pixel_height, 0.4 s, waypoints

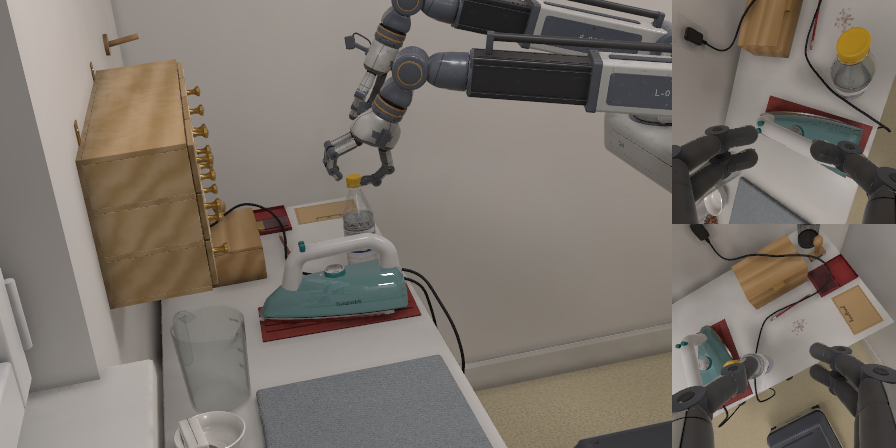R -15 548 1860, -47 88 1, 25 13 96, 49, tips 0 -34 145, 12 33 146, -12 33 146. L -46 615 1632, -54 84 10, 81 47 35, 44, tips 0 31 130, 12 -30 130, -12 -30 130. Camera 867, -4 39 92, 99 11 0

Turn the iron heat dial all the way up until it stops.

R358108319500500499501t500499500i500501500m500500500 L333187248526450486501t500500500i500499500m500499500
